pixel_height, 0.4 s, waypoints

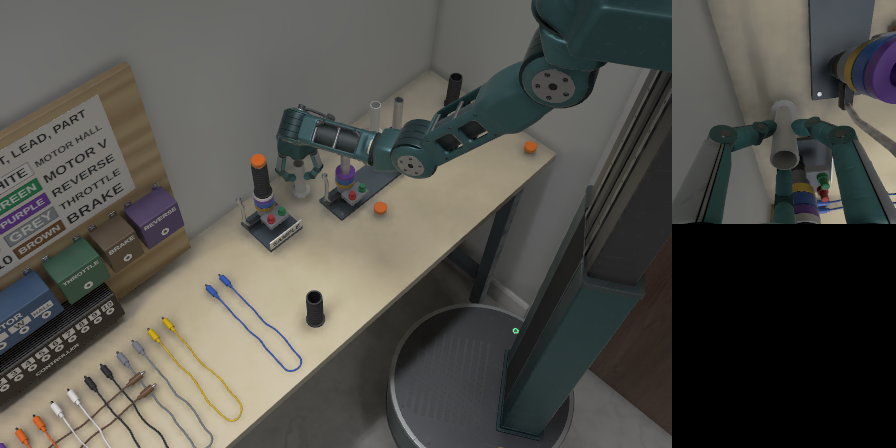R -96 1256 1026, 0 100 0, 11 0 -99, 21, tips 0 -18 151, 16 9 151, -17 10 152. Base. Camera 1338, -1 82 57, 100 1 0

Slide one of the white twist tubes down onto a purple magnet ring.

R310130236500470500485t500512494i483491491m517490491 B500500500
